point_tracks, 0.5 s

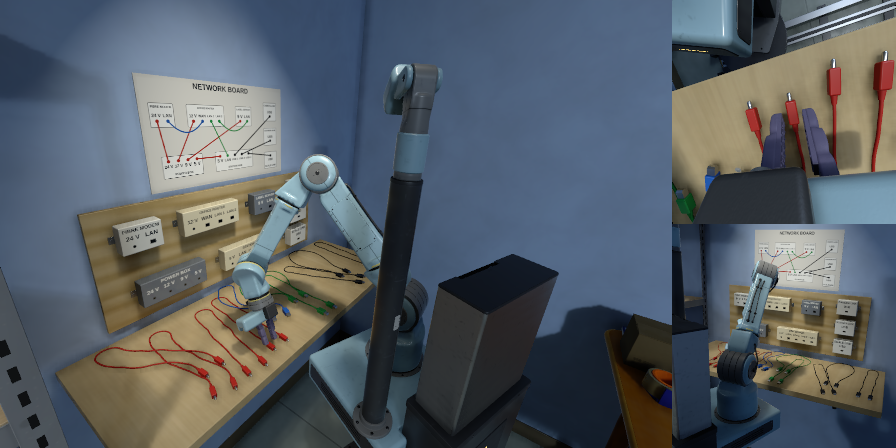R -182 315 860, 28 96 8, -62 25 -74, 19. Base. Camera 1496, 6 -93 -36
0: (257.7, 294.9, 0.850)
1: (275.9, 331.1, 0.874)
2: (265.2, 338.3, 0.846)
base: (0.000, 0.000, 0.000)

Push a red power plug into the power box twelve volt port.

0: (257.7, 299.9, 0.855)
1: (273.4, 337.4, 0.873)
2: (267.9, 341.2, 0.858)
